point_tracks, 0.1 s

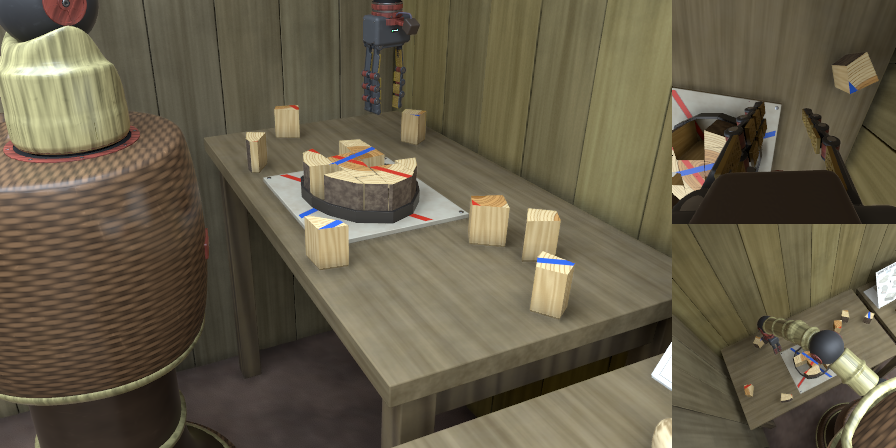R 106 -266 1355, 1 90 44, 82 -26 51, 53. Base. Camera 497, -1 -90 -44
0: (385.4, 42.8, 1.302)
1: (370.7, 102.6, 1.336)
2: (397.3, 97.1, 1.373)
base: (0.000, 0.000, 0.000)

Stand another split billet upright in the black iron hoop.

0: (396.2, 39.5, 1.340)
1: (383.4, 98.1, 1.373)
2: (406.5, 91.8, 1.415)
